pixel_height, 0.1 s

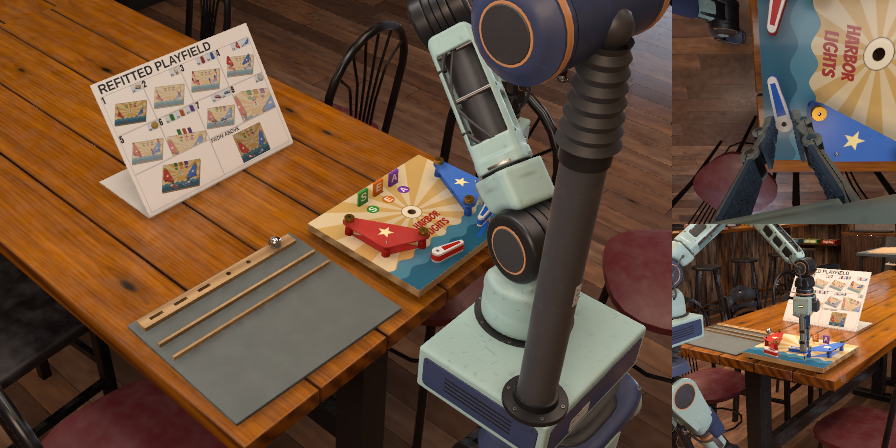R 319 1062 1463, 0 100 0, -87 0 49, 22. Base. Camera 1154, 0 61 79, 100 0 0

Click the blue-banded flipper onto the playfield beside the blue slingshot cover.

R490198090500498500478 B500500500
